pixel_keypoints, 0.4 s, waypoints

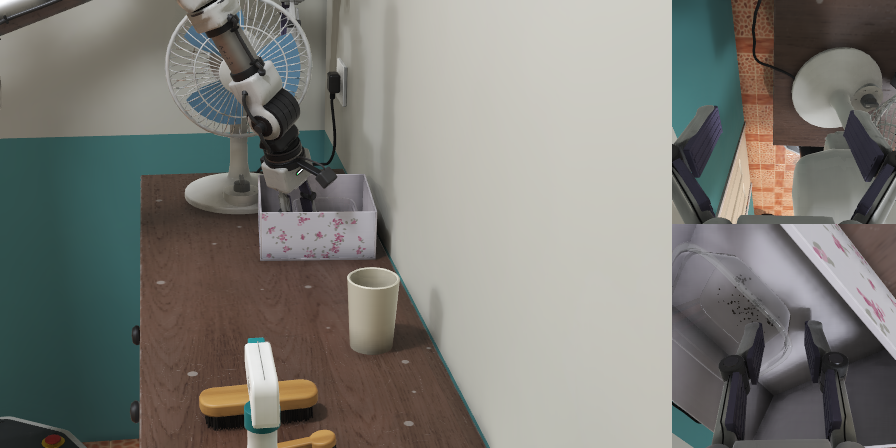R -60 -8 1943, 19 78 60, -61 57 -55, 34. L -92 -361 2217, -2 93 36, 16 36 -92, 96. Camera 1551, 2 -93 -37

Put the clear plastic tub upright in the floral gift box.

R446363486 L454141500
